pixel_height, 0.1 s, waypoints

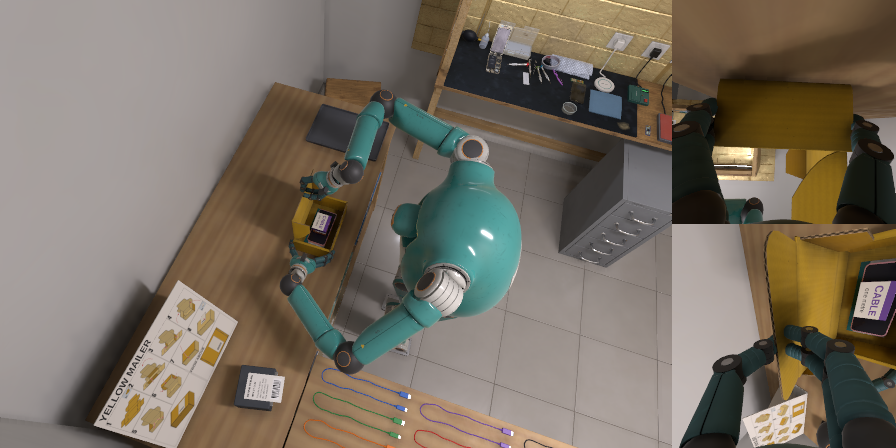R -55 1257 794, -61 77 19, 73 64 -25, 0, tips 0 -8 145, 12 7 146, -12 8 146. L -32 1468 675, 26 54 80, -95 0 31, 126, tips 0 79 143, 12 -76 145, -12 -78 143. Base. Camera 1510, 3 88 47, 100 -4 0

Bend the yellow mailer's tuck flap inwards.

R306191247505500513500t500529480i500478488m500477487 L311248040500501499499t500482506i500513504m500513505 B499500500
